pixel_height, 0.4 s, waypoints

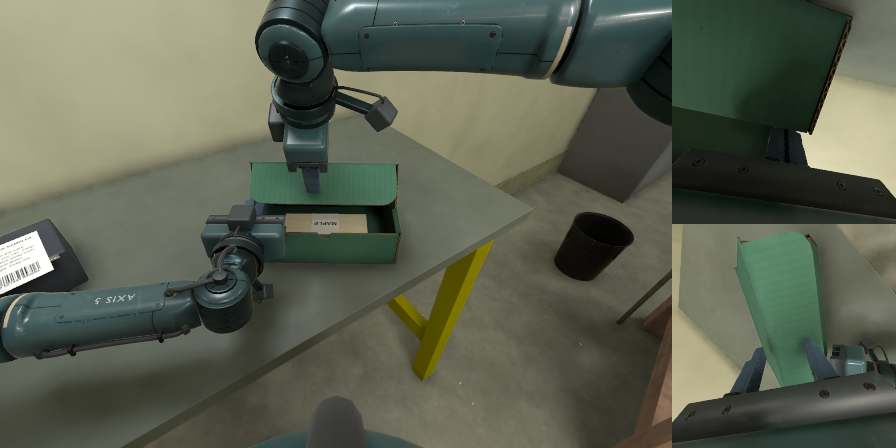R -31 254 407, 1 91 42, -2 42 -91, 53. L -129 332 434, 1 5 100, -100 1 1, 3. Base. Head 0 42. Camera 436, 0 67 74, 100 0 0

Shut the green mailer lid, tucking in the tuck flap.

R315172163 L258197105500500500501 B500500500
